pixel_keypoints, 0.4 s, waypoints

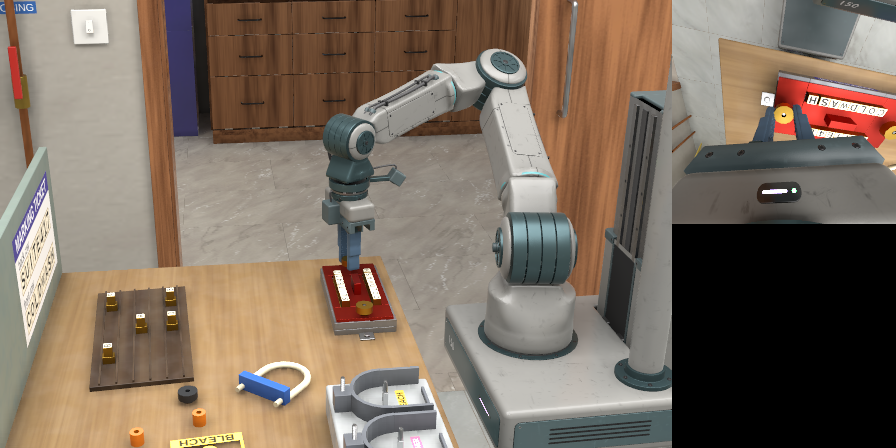R 23 62 1638, 0 92 39, 39 36 -85, 25. Base. Camera 737, 0 -92 -39

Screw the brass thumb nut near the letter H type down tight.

R512456501511546495512554507 B500500500
